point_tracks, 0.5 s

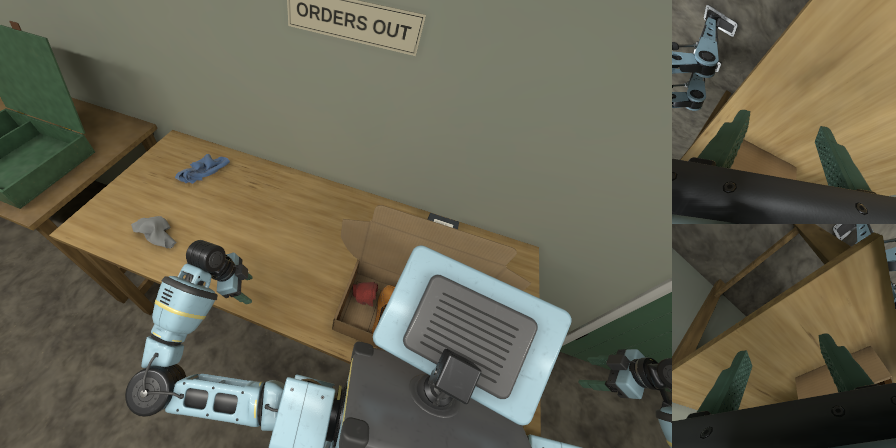R 691 403 881, -31 38 87, -68 56 -48, 70. L -266 194 971, 28 55 79, -13 -79 60, 68. Base. Camera 1071, 6 -60 -79
0: (638.7, 372.3, 0.776)
1: (593.7, 358.5, 0.902)
2: (583.8, 384.4, 0.859)
10: (224.5, 270.3, 0.876)
11: (246.9, 274.6, 0.997)
12: (246.0, 301.3, 0.944)
base: (0.000, 0.000, 0.000)

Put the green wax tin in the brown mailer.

0: (638.8, 372.3, 0.776)
1: (593.8, 358.6, 0.902)
2: (583.9, 384.4, 0.859)
10: (224.6, 270.3, 0.876)
11: (247.0, 274.5, 0.997)
12: (246.1, 301.3, 0.944)
base: (0.014, 0.075, -0.065)
